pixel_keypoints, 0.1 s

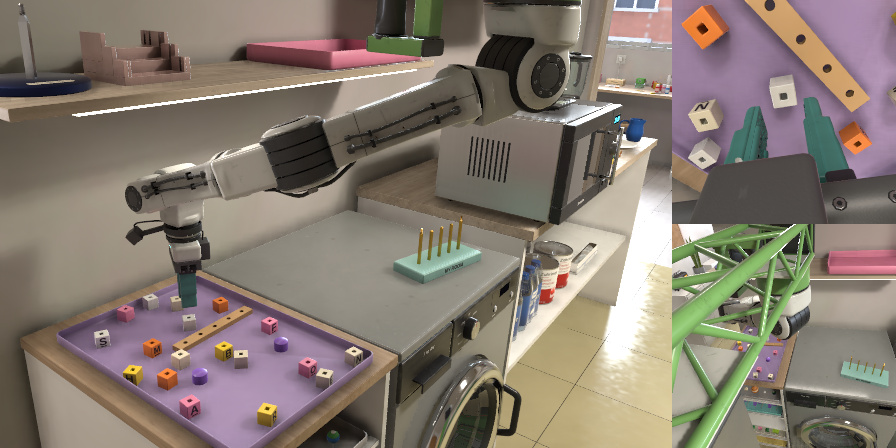R -289 140 1156, -3 94 35, 36 34 -87, 33. Base. Camera 624, 3 -93 -35

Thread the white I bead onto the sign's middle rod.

R348530504350605504354623504
